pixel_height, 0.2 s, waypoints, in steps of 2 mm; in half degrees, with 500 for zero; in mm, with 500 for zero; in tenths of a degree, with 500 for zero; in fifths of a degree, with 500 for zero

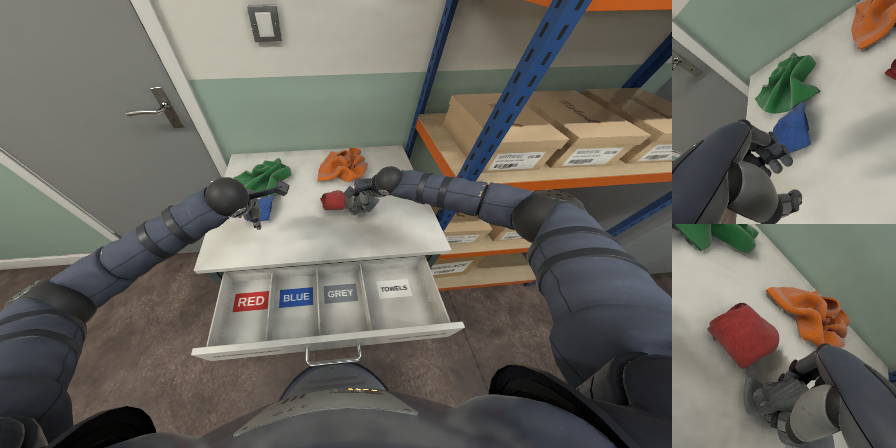R 87 578 536, -1 100 1, -33 -1 94, 14, tips 16 31 125, 21 60 126, 4 59 126, -13 54 122, -27 55 109. L -224 493 400, 0 100 0, 34 0 -94, 28, tips 15 -26 125, 21 -68 125, 4 -68 125, -13 -68 122, -27 -70 109. Base. Head -5 52. Camera 1406, 0 79 62, 100 0 0

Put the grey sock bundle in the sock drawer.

R361199429499501499496t500503499i500498500m500498499r500499499l500500500 L256219456500500500501t500500499i499500499m500500499r500500500l500500500 B501500500 E500500
